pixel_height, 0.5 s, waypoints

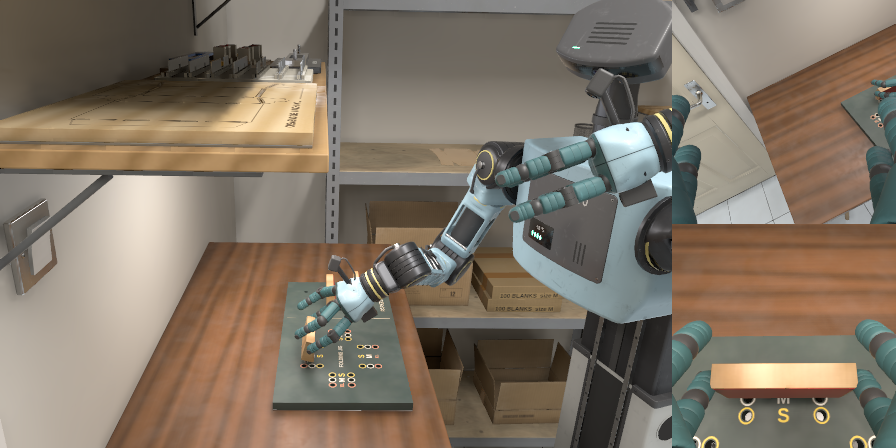R -41 550 930, -82 57 -2, -2 1 100, 88, tips 19 -52 131, 19 52 131, -19 53 131, -19 -54 131. L 201 177 581, -87 45 21, 35 26 90, 112, tips 19 66 131, 19 -66 131, -19 -66 131, -19 66 131. Base. Camera 635, 1 35 94, 100 -2 0

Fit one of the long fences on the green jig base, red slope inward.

R306325083501499473501t500500500i500500500m500482501r500517502 L518193459 B500500500
